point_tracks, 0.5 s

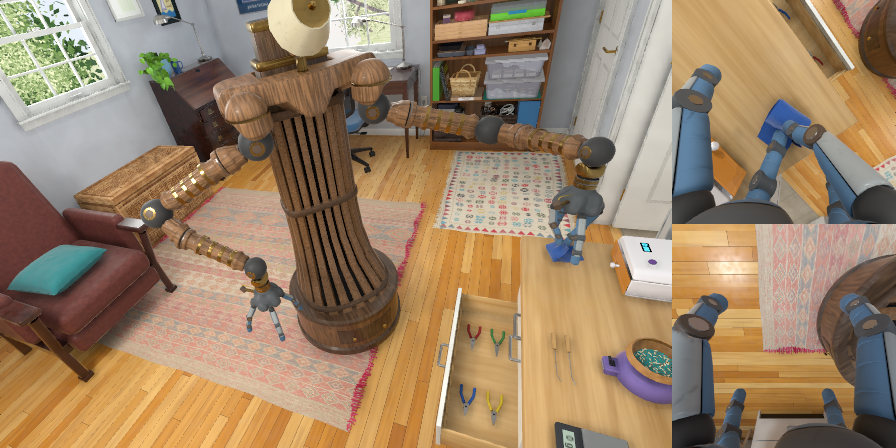R -252 388 1453, 15 80 58, 91 -35 23, 195, tips 0 -110 179, 109 0 179, 0 109 179, -109 0 179. L 716 50 1097, 0 88 47, -96 -14 26, 0, tips 0 11 182, 117 0 176, -1 -7 182, -118 0 176. Camera 1632, -16 -80 -58
0: (266.4, 297.0, 1.383)
1: (249.1, 327.3, 1.428)
2: (298.4, 306.1, 1.478)
3: (0.000, -0.110, 0.179)
4: (0.109, 0.000, 0.179)
5: (0.000, 0.109, 0.179)
6: (-0.109, 0.000, 0.179)
10: (576.3, 204.3, 1.041)
11: (560.1, 238.6, 1.100)
12: (567.3, 239.6, 1.095)
13: (0.000, 0.011, 0.182)
14: (0.117, 0.000, 0.176)
15: (-0.001, -0.007, 0.182)
16: (-0.118, 0.000, 0.176)

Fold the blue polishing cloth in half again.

0: (266.4, 297.0, 1.383)
1: (249.1, 327.4, 1.428)
2: (298.4, 306.1, 1.478)
10: (557.1, 197.0, 1.044)
11: (550.3, 232.8, 1.096)
12: (557.7, 232.6, 1.090)
13: (0.000, -0.002, 0.175)
14: (0.118, 0.000, 0.176)
15: (0.000, 0.007, 0.175)
16: (-0.118, 0.000, 0.175)
